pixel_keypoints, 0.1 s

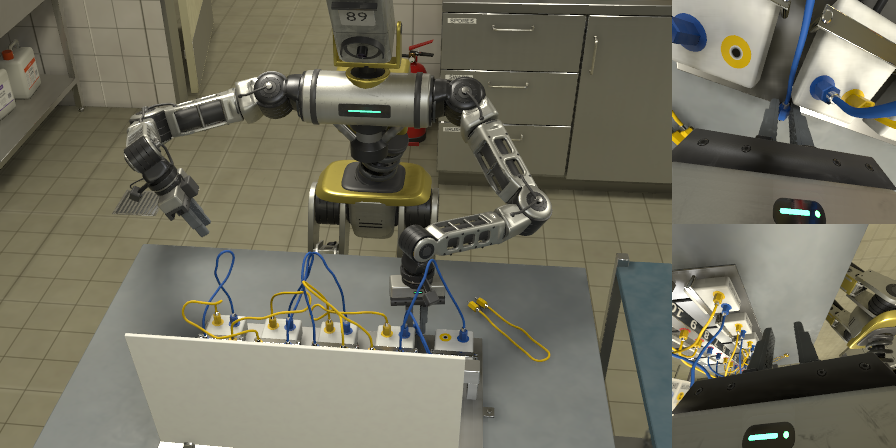R -286 3 1835, 51 69 51, -3 -58 82, 28. L 170 218 1802, 3 86 51, -100 3 1, 15. Base. Camera 1240, -4 -82 -57

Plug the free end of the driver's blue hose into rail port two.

R334442500 L583563491574634490584634490 B500500500
